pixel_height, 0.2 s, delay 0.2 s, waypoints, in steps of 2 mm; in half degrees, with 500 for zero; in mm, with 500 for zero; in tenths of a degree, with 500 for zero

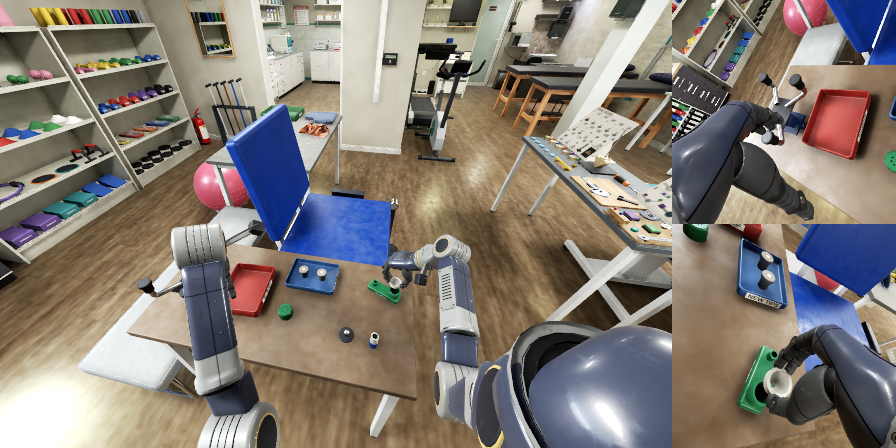R 194 656 482, 0 100 0, -77 0 63, 31, tips 15 22 124, 24 67 125, 6 68 125, -10 42 56, -22 42 51. L -275 478 362, 0 100 0, 64 0 -76, 96, tips 15 12 123, 21 -106 124, 4 -106 125, -13 -107 122, -28 -104 102. Base. Camera 1557, 0 65 76, 100 0 0

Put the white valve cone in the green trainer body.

R396281448500507500486t501514497i499494498m500493497r500500500l501499501 L221277539500500500500 B500500500
